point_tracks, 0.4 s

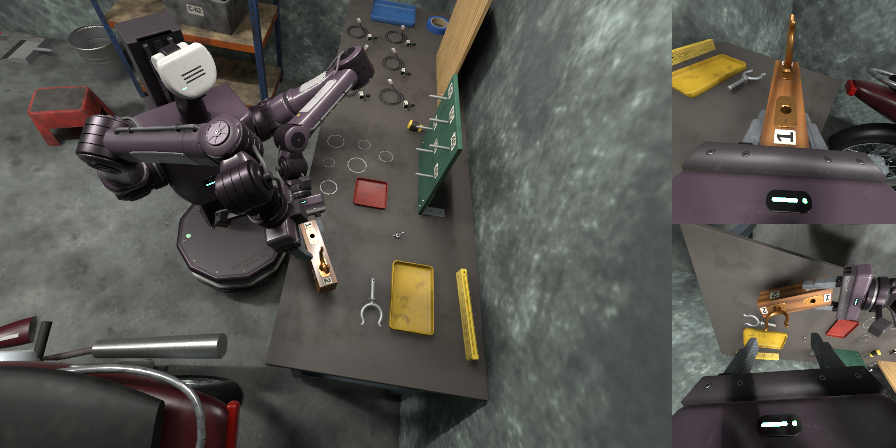R -68 26 658, 33 39 86, -19 -87 46, 76. L -62 49 848, 27 96 -7, -94 25 -24, 45. Camera 836, 9 -49 -87
0: (272.9, 211.3, 0.555)
1: (305.4, 257.3, 0.636)
2: (298.7, 215.8, 0.680)
10: (299.8, 198.2, 0.856)
11: (299.8, 244.9, 0.841)
12: (323.3, 238.5, 0.856)

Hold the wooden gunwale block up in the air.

0: (272.8, 211.3, 0.555)
1: (305.3, 257.3, 0.636)
2: (298.6, 215.9, 0.680)
10: (292.4, 187.0, 0.830)
11: (287.8, 234.3, 0.811)
12: (309.4, 231.4, 0.821)
